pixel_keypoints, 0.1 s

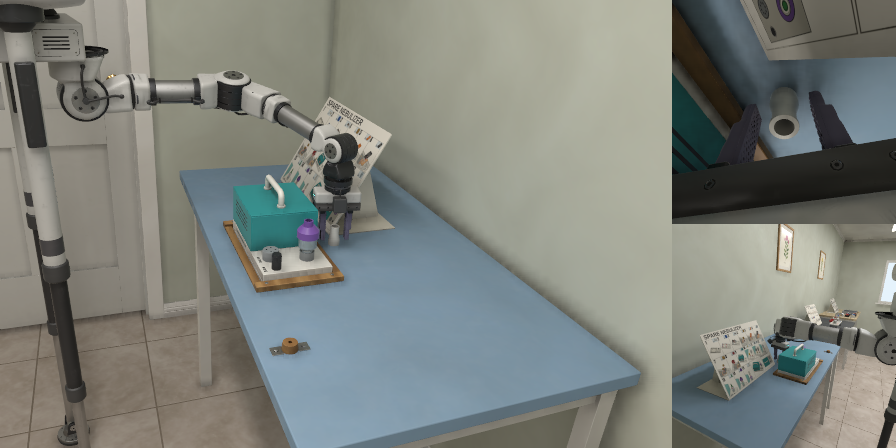R -4 26 1468, -7 91 41, 98 -2 21, 49. Base. Camera 1490, 7 -91 -41

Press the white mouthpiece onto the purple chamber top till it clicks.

R500453503484520503511519503
